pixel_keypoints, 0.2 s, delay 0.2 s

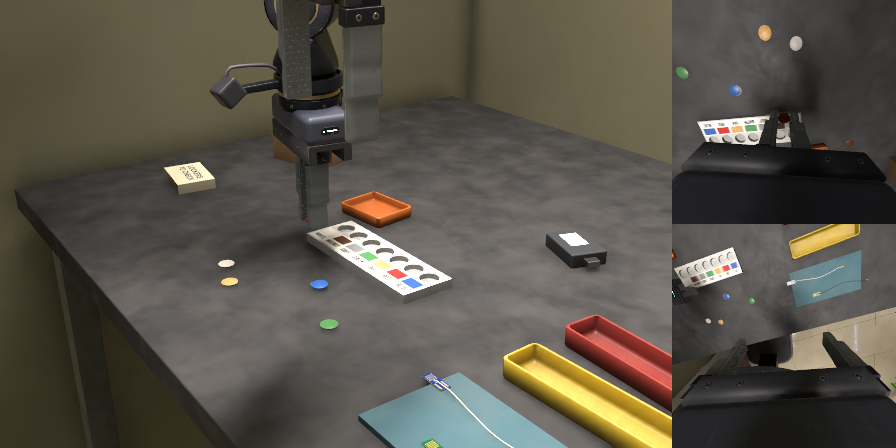R -7 -85 581, 3 92 40, 38 36 -85, 110. L -24 -12 903, 2 92 40, -38 -36 85, 16. Camera 393, -3 -92 -40

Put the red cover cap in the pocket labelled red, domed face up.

R484094500 L548350435541512437554530440
